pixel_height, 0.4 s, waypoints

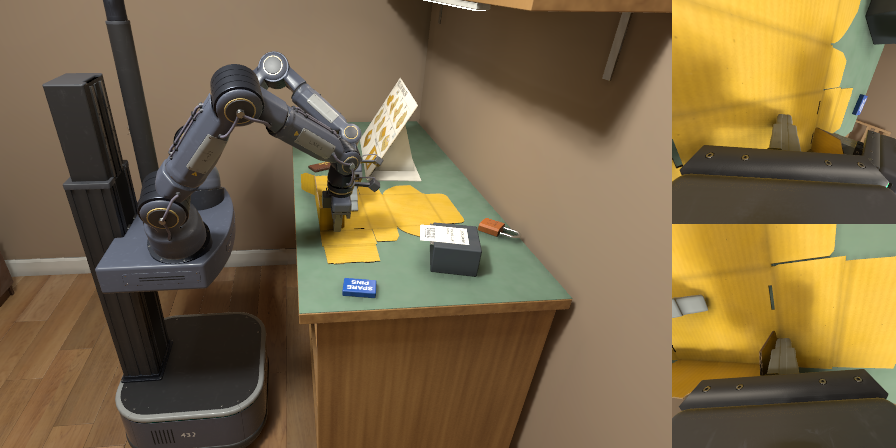R 13 606 1044, -5 98 18, 11 18 -98, 0. L 65 610 1168, 8 76 -65, 7 -65 -76, 0. Base. Camera 626, 1 50 87, 100 -2 0

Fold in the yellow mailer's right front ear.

R330218020486498515500 L352209008501501501500 B500500500
